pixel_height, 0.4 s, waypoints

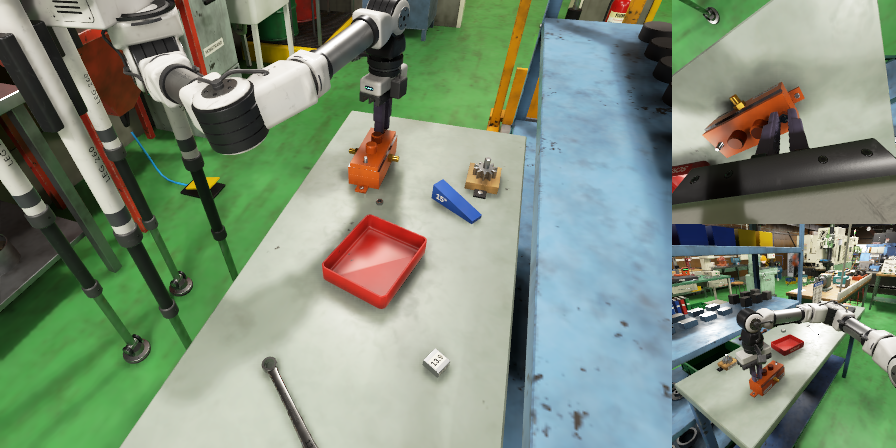R 83 465 796, -1 100 -1, 59 1 81, 12. Base. Camera 536, -3 69 72, 100 4 0

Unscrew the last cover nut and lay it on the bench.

R381124071501397501496 B500500500
